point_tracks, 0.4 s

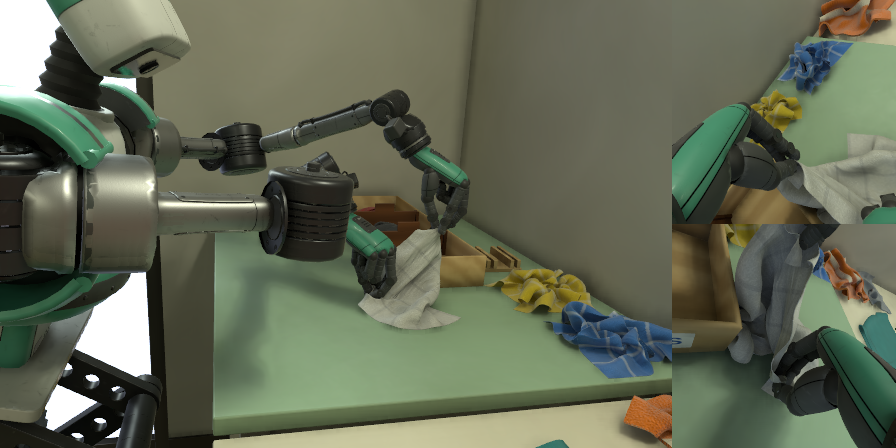R 61 114 935, -4 97 25, 89 15 -42, 0, tips 16 42 122, 24 58 125, 6 56 124, -10 43 56, -22 42 51. L 184 3 935, -4 97 26, -98 -9 18, 0, tips 14 -38 125, 25 -47 125, 5 -49 125, -10 -43 56, -22 -41 51. Base. Camera 377, 4 -96 -26
0: (374.2, 222.0, 0.904)
1: (364.9, 287.7, 0.939)
2: (375.5, 290.0, 0.931)
3: (0.016, 0.042, 0.122)
4: (0.024, 0.058, 0.125)
5: (0.006, 0.056, 0.124)
6: (-0.010, 0.043, 0.056)
7: (-0.022, 0.042, 0.051)
10: (447.4, 155.6, 0.904)
11: (435.0, 224.0, 0.937)
12: (446.7, 225.0, 0.933)
13: (0.014, -0.038, 0.125)
14: (0.025, -0.047, 0.125)
15: (0.005, -0.049, 0.125)
16: (-0.010, -0.043, 0.056)
17: (-0.022, -0.041, 0.051)
base: (0.000, 0.000, 0.000)

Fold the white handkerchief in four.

0: (379.3, 210.3, 0.864)
1: (368.4, 279.6, 0.897)
2: (380.0, 281.6, 0.891)
3: (0.017, 0.052, 0.118)
4: (0.023, 0.050, 0.123)
5: (0.006, 0.052, 0.122)
6: (-0.010, 0.042, 0.057)
7: (-0.022, 0.042, 0.052)
10: (446.6, 144.2, 0.898)
11: (434.2, 213.6, 0.930)
12: (446.0, 214.5, 0.927)
13: (0.017, -0.057, 0.118)
14: (0.021, -0.038, 0.121)
15: (0.005, -0.042, 0.121)
17: (-0.021, -0.041, 0.052)
